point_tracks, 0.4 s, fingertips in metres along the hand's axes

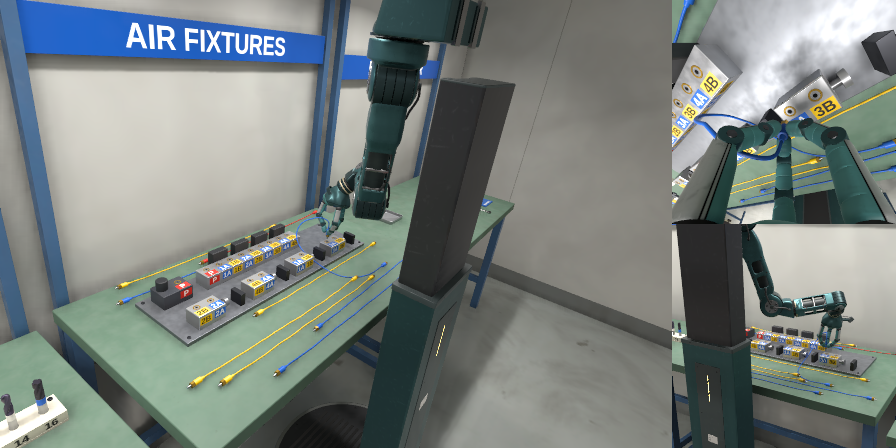R -26 21 1467, -26 93 25, 93 31 -18, 8, tips 0 -13 151, 10 6 151, -11 6 152. Base. Camera 730, 12 -90 -41
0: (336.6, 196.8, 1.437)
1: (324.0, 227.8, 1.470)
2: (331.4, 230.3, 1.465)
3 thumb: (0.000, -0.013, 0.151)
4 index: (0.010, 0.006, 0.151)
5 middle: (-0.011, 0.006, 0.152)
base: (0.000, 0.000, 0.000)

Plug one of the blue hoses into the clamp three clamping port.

0: (336.8, 197.7, 1.439)
1: (325.2, 229.0, 1.471)
2: (330.5, 230.7, 1.467)
3 thumb: (0.000, -0.003, 0.147)
4 index: (-0.002, -0.001, 0.144)
5 middle: (0.003, -0.002, 0.144)
